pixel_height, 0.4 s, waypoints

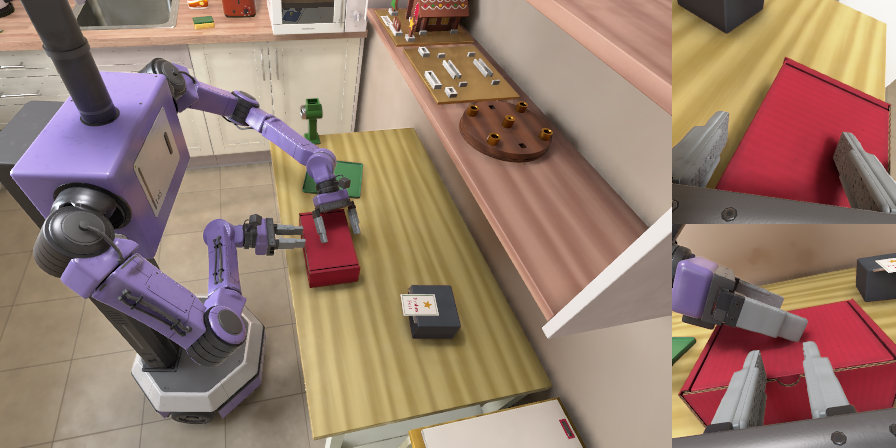R -55 853 663, 96 20 19, 19 0 -98, 35. L 61 864 686, 29 59 -75, -90 -9 -42, 94. Base. Camera 954, 4 77 64, 100 -6 0

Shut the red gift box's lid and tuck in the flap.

R299236100 L339234086502500492500 B500500500
